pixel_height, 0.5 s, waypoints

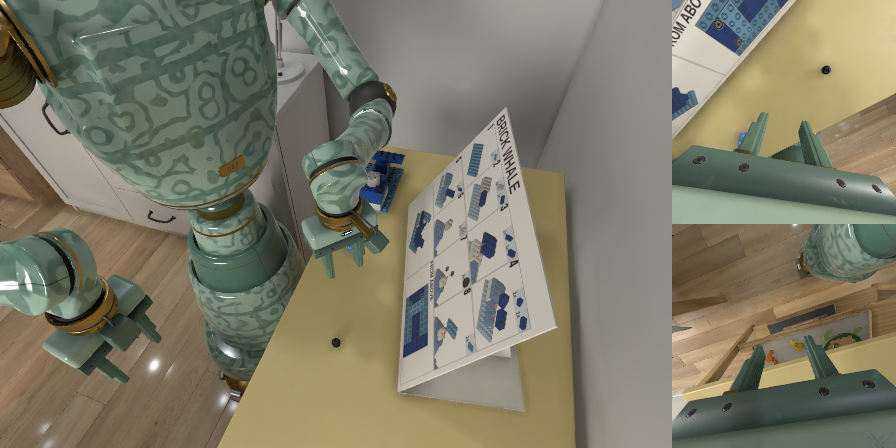R -326 517 232, 0 100 -1, 43 1 90, 55. L -24 547 399, 0 100 -2, -90 -1 -43, 44. Base. Camera 646, -5 74 67, 100 7 0

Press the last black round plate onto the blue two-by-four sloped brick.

R135354130500500500500 L328318058493499498500 B500500500
